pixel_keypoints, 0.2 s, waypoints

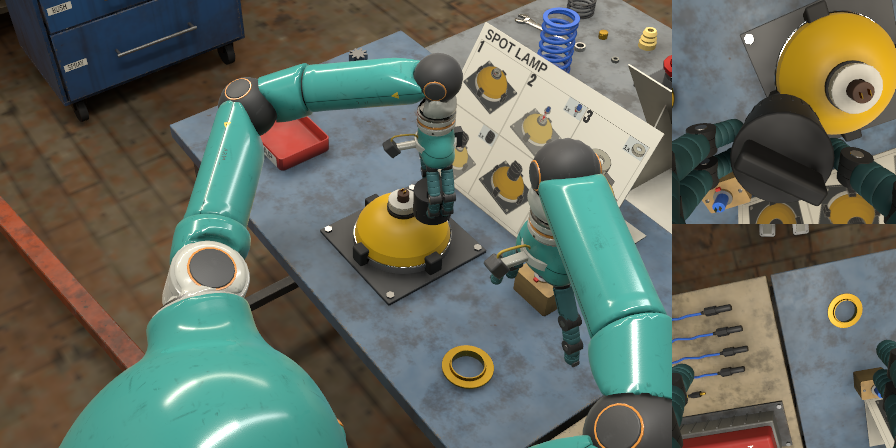R 252 109 1112, 3 70 71, -43 -63 65, 126, tips 0 -75 146, 12 74 147, -12 74 147. L 160 -49 1463, 5 70 71, -16 -69 70, 56, tips 0 36 145, 12 -36 146, -12 -36 146. Base. Camera 1193, -3 -70 -71

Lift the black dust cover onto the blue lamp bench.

R712530500 L608394497608459493601496501t500474493i500520496m500520496 B500500500
